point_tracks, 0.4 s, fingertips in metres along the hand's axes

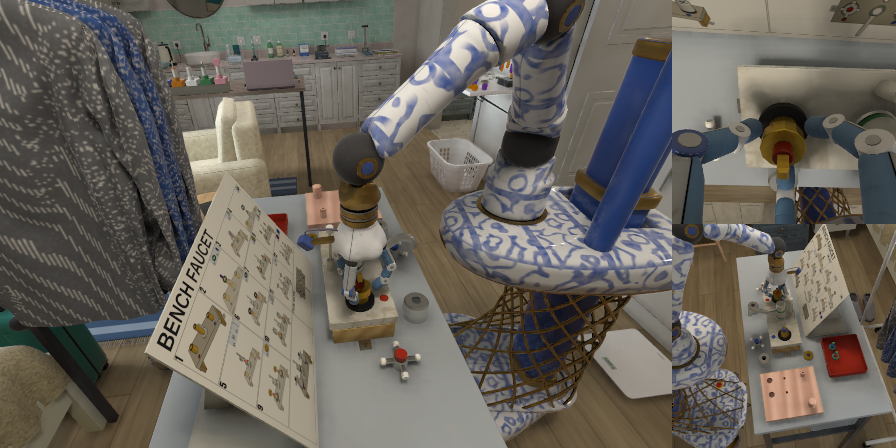R 44 115 616, 5 83 56, 37 -53 76, 46, tips 0 -31 146, 27 14 146, -26 17 146. Base. Camera 536, -4 -83 -56
0: (358.1, 232.5, 0.549)
1: (352.9, 297.5, 0.591)
2: (364.1, 273.6, 0.640)
3 thumb: (0.000, -0.031, 0.146)
4 index: (0.027, 0.014, 0.146)
5 middle: (-0.026, 0.017, 0.146)
base: (0.000, 0.000, 0.000)

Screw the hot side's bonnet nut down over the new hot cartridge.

0: (357.9, 232.2, 0.549)
1: (367.0, 297.7, 0.588)
2: (351.2, 273.3, 0.643)
3 thumb: (0.000, -0.032, 0.146)
4 index: (0.028, 0.016, 0.147)
5 middle: (-0.028, 0.017, 0.147)
